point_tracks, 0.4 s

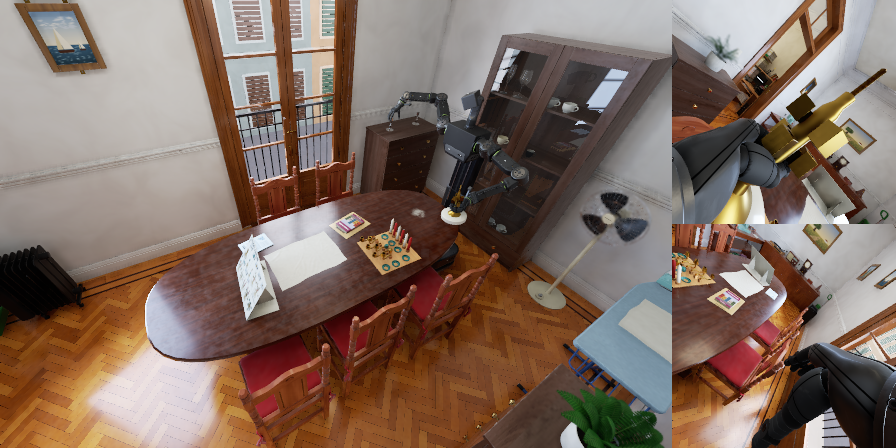R 521 -937 2488, -3 75 66, -88 29 -37, 81, tips 13 -10 103, 18 89 104, 3 90 105, -11 90 102, -24 88 86. L 732 -121 1773, -100 0 -2, -1 -65 76, 0, tips 12 -42 101, 18 -43 105, 4 -39 104, -10 -42 101, -23 -50 91. Base. Camera 1497, 3 -75 -66
0: (395.9, 103.6, 2.408)
1: (398.2, 116.7, 2.506)
2: (389.0, 118.5, 2.469)
3: (0.013, -0.010, 0.103)
4: (0.018, 0.089, 0.104)
5: (0.003, 0.090, 0.105)
6: (-0.011, 0.090, 0.102)
7: (-0.024, 0.088, 0.086)
10: (469.4, 203.9, 1.775)
11: (450.1, 202.9, 1.781)
12: (451.1, 204.8, 1.765)
13: (0.012, -0.042, 0.101)
14: (0.018, -0.043, 0.105)
15: (0.004, -0.039, 0.104)
16: (-0.010, -0.042, 0.101)
17: (-0.023, -0.050, 0.091)
base: (0.000, 0.000, 0.000)

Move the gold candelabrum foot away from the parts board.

0: (395.9, 103.6, 2.412)
1: (398.2, 116.7, 2.510)
2: (389.1, 118.4, 2.473)
10: (469.7, 202.5, 1.773)
11: (450.2, 202.0, 1.780)
12: (451.3, 203.8, 1.765)
13: (0.019, -0.074, 0.075)
14: (0.015, -0.020, 0.091)
15: (0.004, -0.028, 0.098)
16: (-0.009, -0.039, 0.100)
17: (-0.023, -0.051, 0.091)
base: (-0.001, 0.002, -0.008)
